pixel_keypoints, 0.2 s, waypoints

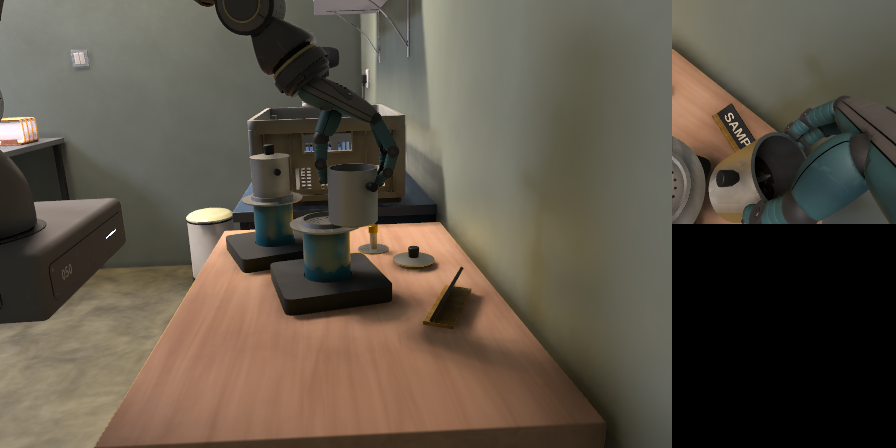R 20 -58 619, 3 96 27, 99 1 -14, 52, tips 12 6 104, 18 71 105, 3 71 105. Base. Camera 282, -3 -96 -27

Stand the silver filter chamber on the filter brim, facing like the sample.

R499252546480403551524405537t501515499i500490499m500494499 B500500500
